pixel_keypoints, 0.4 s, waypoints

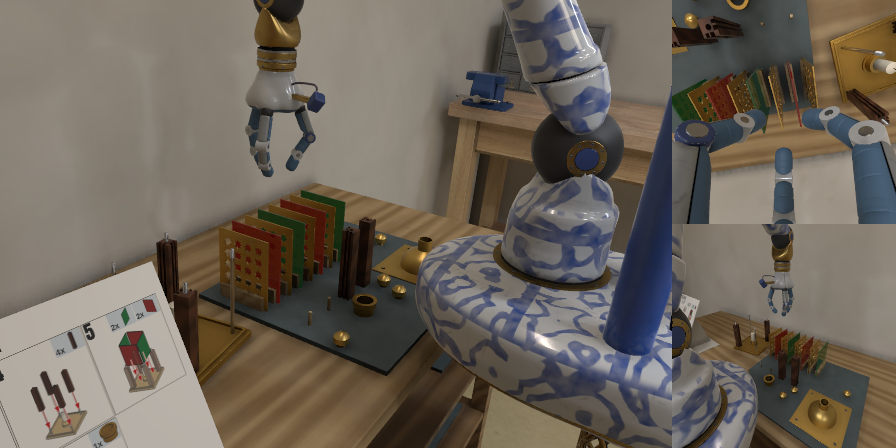R -100 -98 964, -7 92 39, -96 5 -28, 39, tips 0 -27 146, 24 13 147, -24 14 147. Base. Camera 542, 6 -92 -39

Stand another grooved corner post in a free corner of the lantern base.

R513338525527444524490446525t500500500i500500500m500500500 B500500500
